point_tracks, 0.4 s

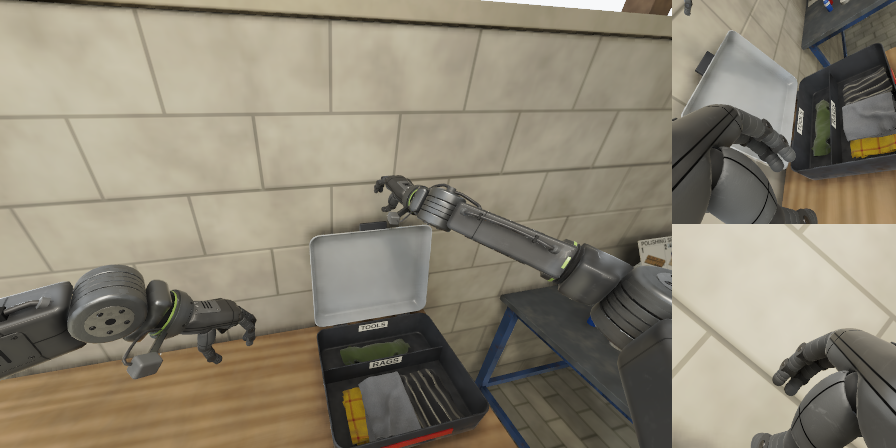R 121 -66 651, -26 30 92, -21 -95 24, 40, tips 12 13 104, 20 65 105, 6 66 105, -8 34 55, -18 32 50. L -179 214 428, 6 87 49, -74 37 -56, 40, tips 13 -13 104, 20 -65 105, 6 -65 105, -8 -33 55, -18 -33 50. Base. Head -12 27. Camera 819, 0 -89 -46
0: (404.6, 176.7, 0.540)
1: (383.9, 208.6, 0.643)
2: (378.0, 187.6, 0.658)
3: (0.012, 0.013, 0.104)
4: (0.020, 0.065, 0.105)
5: (0.006, 0.066, 0.105)
6: (-0.008, 0.034, 0.055)
7: (-0.018, 0.032, 0.050)
10: (210.7, 296.5, 0.369)
11: (214.4, 357.9, 0.412)
12: (248.0, 335.6, 0.445)
13: (0.013, -0.013, 0.104)
14: (0.020, -0.065, 0.105)
15: (0.006, -0.065, 0.105)
16: (-0.008, -0.033, 0.055)
17: (-0.018, -0.033, 0.050)
base: (0.000, 0.000, 0.000)
head: (-0.209, 0.472)

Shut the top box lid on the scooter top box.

0: (402.6, 191.1, 0.560)
1: (392.6, 232.4, 0.637)
2: (385.4, 214.6, 0.673)
3: (0.013, 0.013, 0.104)
7: (-0.017, 0.032, 0.050)
10: (210.7, 296.5, 0.369)
11: (214.3, 357.9, 0.412)
12: (248.0, 335.5, 0.445)
16: (-0.008, -0.034, 0.055)
17: (-0.017, -0.033, 0.050)
head: (-0.208, 0.474)
